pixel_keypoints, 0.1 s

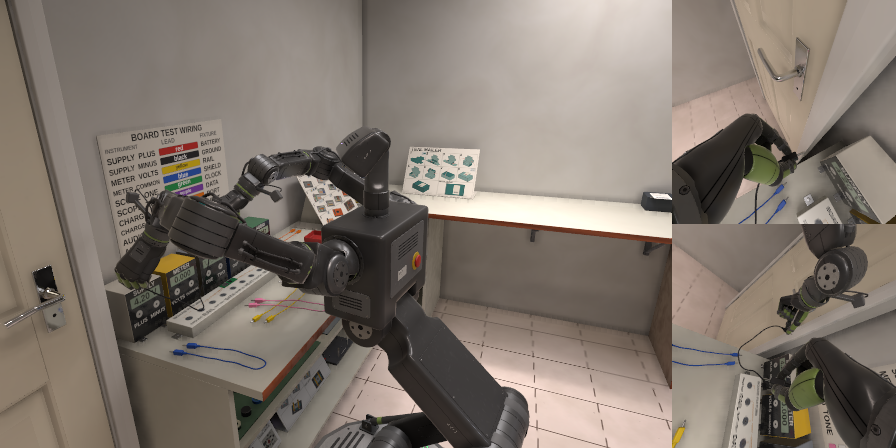R -307 46 1117, -25 87 43, -73 12 -67, 2, tips 16 34 124, 16 56 126, 6 45 64, -10 43 57, -21 41 52. L -478 141 1012, -24 66 71, 50 -54 68, 1, tips 18 -35 124, 18 -56 125, 7 -45 62, -10 -43 56, -22 -42 51. Base. Camera 665, -2 -95 -32

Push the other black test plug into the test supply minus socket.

R385483507378538507374540511t500512497i502488496m500500500r499500499l500501499 L295554501304594502300599507t502484495i501515494m500501500r500501500l500500500 B500500500
